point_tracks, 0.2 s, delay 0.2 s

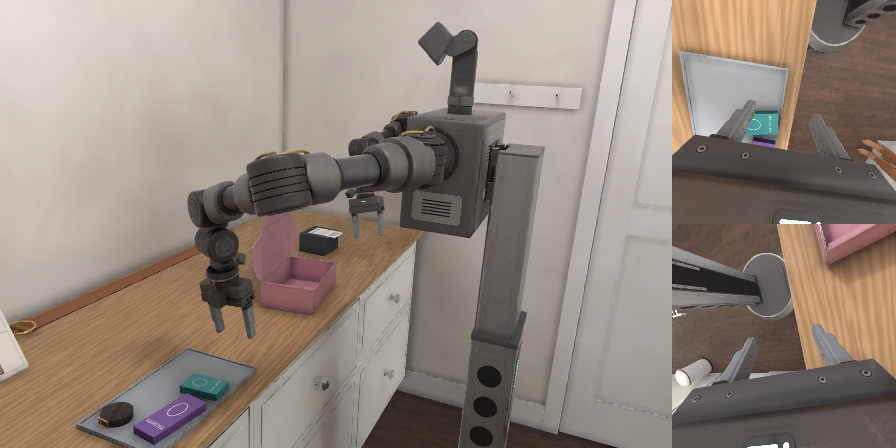R 111 32 1848, 8 99 -6, -89 10 44, 76. L -222 232 1217, 12 93 34, 88 6 -47, 76. Base. Camera 708, 4 -96 -28
0: (364.8, 197.0, 1.855)
1: (381.3, 231.1, 1.826)
2: (355.0, 233.8, 1.869)
10: (223.9, 279.4, 1.176)
11: (251.9, 331.4, 1.194)
12: (217.4, 325.0, 1.240)
base: (0.000, 0.000, 0.000)

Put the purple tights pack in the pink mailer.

0: (364.8, 197.0, 1.856)
1: (381.2, 231.1, 1.827)
2: (354.9, 233.9, 1.869)
10: (197.9, 296.2, 1.108)
11: (223.4, 353.6, 1.123)
12: (188.5, 343.3, 1.170)
